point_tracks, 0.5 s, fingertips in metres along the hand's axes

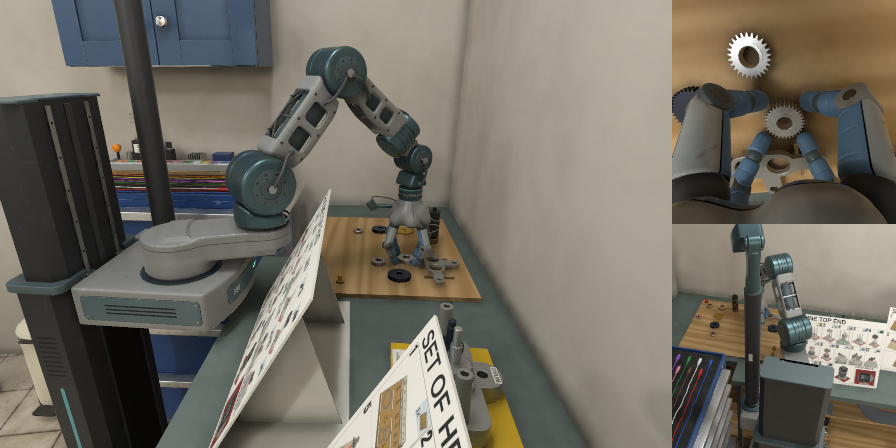R 186 83 1073, 0 93 36, 84 -20 51, 53, tips 0 -36 158, 36 0 157, 0 36 157, -36 0 157. Base. Camera 1292, 0 -93 -36
0: (408.1, 211.6, 1.030)
1: (394.7, 257.8, 1.054)
2: (415.4, 251.2, 1.092)
3 thumb: (0.000, -0.036, 0.158)
4 index: (0.036, 0.000, 0.157)
5 middle: (0.000, 0.036, 0.157)
6 ring: (-0.036, 0.000, 0.157)
base: (0.000, 0.000, 0.000)

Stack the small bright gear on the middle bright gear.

0: (408.0, 212.2, 1.031)
1: (396.4, 257.8, 1.058)
2: (413.7, 252.3, 1.089)
3 thumb: (0.000, -0.029, 0.157)
4 index: (0.030, 0.000, 0.157)
5 middle: (0.000, 0.030, 0.157)
6 ring: (-0.029, 0.000, 0.157)
